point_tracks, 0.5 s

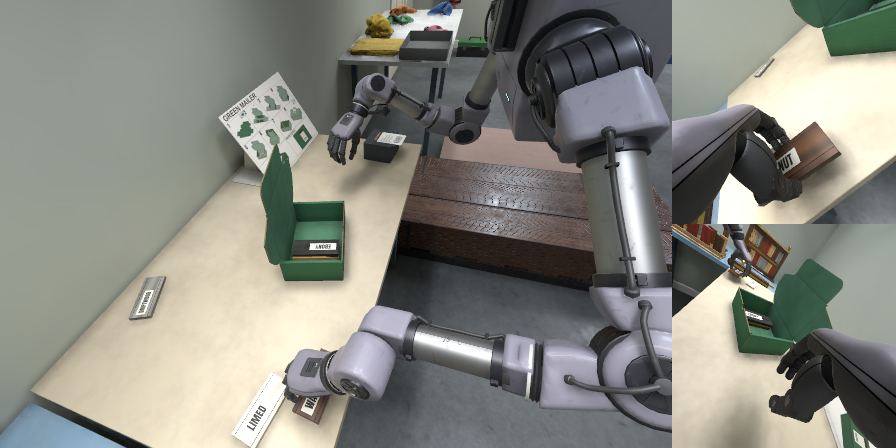R 36 -215 1071, -4 81 59, -67 42 -62, 31, tips 14 24 124, 23 70 125, 5 70 125, -13 71 121, -33 70 110. L -34 313 649, 7 73 68, 91 23 -34, 50, tips 14 -14 124, 23 -79 126, 5 -79 126, -13 -76 122, -33 -73 110. Base. Camera 714, -7 -72 -68
0: (348.2, 120.9, 1.000)
1: (350.9, 155.0, 1.087)
2: (340.7, 159.6, 1.055)
3: (0.014, 0.024, 0.124)
4: (0.023, 0.070, 0.125)
5: (0.005, 0.070, 0.125)
6: (-0.013, 0.071, 0.121)
7: (-0.033, 0.070, 0.110)
10: (310.0, 353.6, 0.567)
11: (333.9, 388.2, 0.637)
12: (302.1, 374.1, 0.661)
13: (0.014, -0.014, 0.124)
14: (0.023, -0.079, 0.126)
15: (0.005, -0.079, 0.126)
16: (-0.013, -0.076, 0.122)
17: (-0.033, -0.073, 0.110)
base: (0.000, 0.000, 0.000)

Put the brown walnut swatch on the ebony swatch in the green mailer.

0: (348.1, 121.0, 1.000)
1: (350.7, 155.1, 1.087)
2: (340.7, 159.6, 1.055)
4: (0.022, 0.070, 0.125)
6: (-0.013, 0.070, 0.121)
10: (305.2, 296.1, 0.618)
11: (323.2, 336.0, 0.685)
12: (303.7, 322.1, 0.713)
13: (0.017, -0.041, 0.118)
14: (0.022, -0.063, 0.123)
15: (0.005, -0.069, 0.124)
16: (-0.013, -0.074, 0.122)
